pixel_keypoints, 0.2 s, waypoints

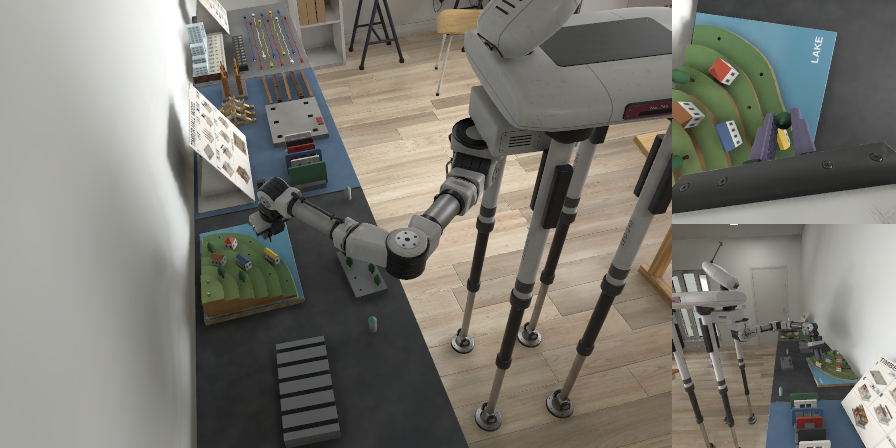R -190 24 1433, -18 44 88, 80 -45 39, 18. Base. Camera 1084, -8 -73 -68

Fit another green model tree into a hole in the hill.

R417476517412508517418503512 B500500500
